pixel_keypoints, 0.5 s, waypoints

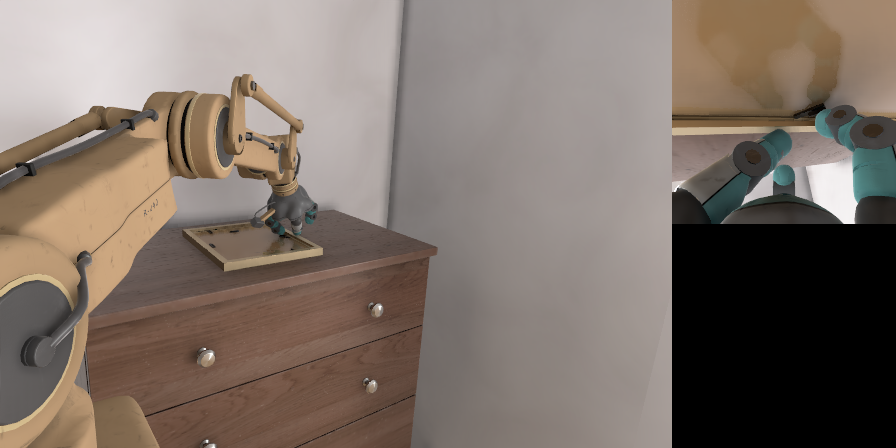R -97 11 1139, 14 75 65, -33 -58 74, 39, tips 0 -4 116, 35 20 119, -40 23 120. Camera 340, 5 -97 -25

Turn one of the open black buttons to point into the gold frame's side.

R450449501465520499454496505t500483508i501500501m500500500
